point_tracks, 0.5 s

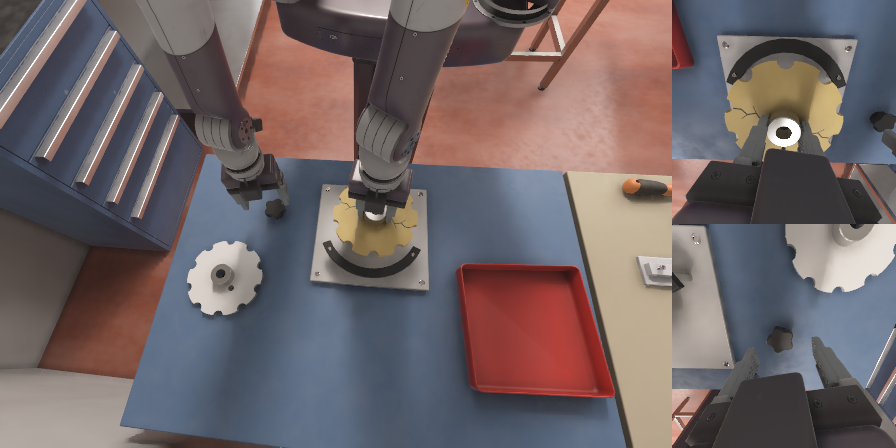R -152 -52 649, 5 41 91, -99 13 0, 76. L 76 -26 580, 5 41 91, -97 -21 15, 43. Base. Camera 1498, -6 -40 -92
0: (246.2, 166.2, 0.540)
1: (286.4, 195.8, 0.649)
2: (242.0, 201.5, 0.649)
10: (380.0, 175.0, 0.470)
11: (358.6, 206.3, 0.585)
12: (391.2, 213.0, 0.575)
base: (0.000, 0.000, 0.000)

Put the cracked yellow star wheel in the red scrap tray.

0: (218.4, 185.4, 0.505)
1: (257.7, 230.7, 0.599)
2: (228.3, 201.8, 0.630)
10: (441.3, 197.6, 0.417)
11: (407.5, 227.7, 0.530)
12: (438.3, 234.2, 0.522)
